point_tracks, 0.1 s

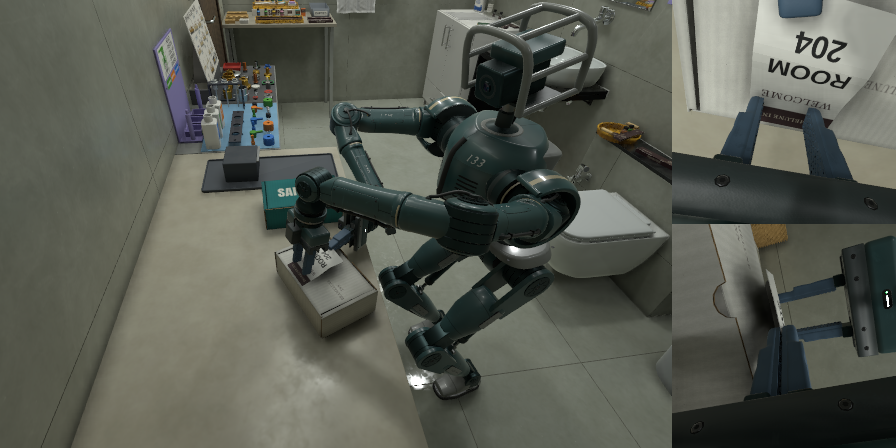R -12 55 907, -65 48 -59, 2 -77 -64, 0. L -78 90 863, -17 81 56, 53 55 -64, 36. Base. Camera 1525, 2 -76 -65
0: (360.3, 222.3, 0.978)
1: (330.1, 248.9, 0.914)
2: (330.1, 242.8, 0.901)
10: (307.8, 219.7, 0.796)
11: (306.9, 269.8, 0.845)
12: (295.4, 254.7, 0.881)
base: (0.000, 0.000, 0.000)

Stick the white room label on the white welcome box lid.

0: (360.2, 222.1, 0.978)
1: (330.0, 248.7, 0.913)
2: (330.1, 242.7, 0.901)
10: (307.9, 224.5, 0.804)
11: (307.0, 273.8, 0.854)
12: (295.6, 258.7, 0.889)
